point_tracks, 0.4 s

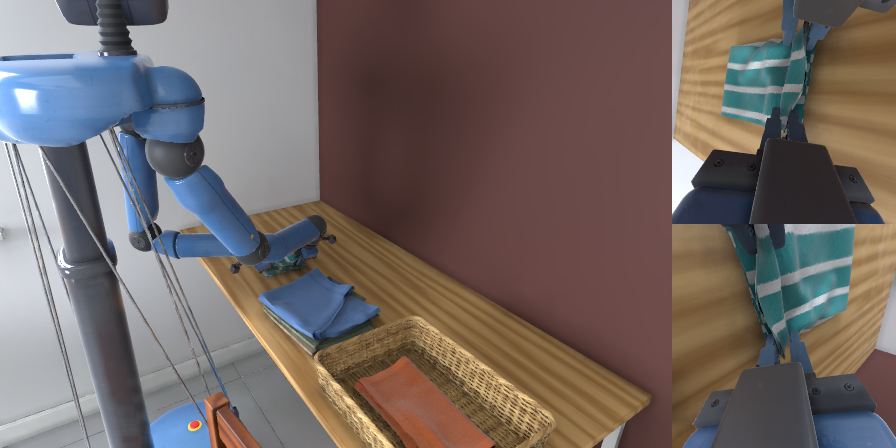R -132 126 1668, -29 53 80, -39 -83 41, 20. L -235 145 1613, 15 37 91, 39 83 -40, 13. Base. Camera 805, 0 -92 -39
0: (306.6, 241.3, 1.572)
1: (300.5, 262.5, 1.659)
2: (296.6, 253.1, 1.676)
10: (257.2, 253.6, 1.503)
11: (269.3, 268.4, 1.606)
12: (266.2, 260.4, 1.620)
base: (0.000, 0.000, 0.000)

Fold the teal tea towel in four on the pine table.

0: (307.0, 239.6, 1.566)
1: (301.1, 261.4, 1.653)
2: (296.8, 251.1, 1.671)
10: (257.3, 252.1, 1.497)
11: (270.0, 268.4, 1.598)
12: (265.7, 257.5, 1.616)
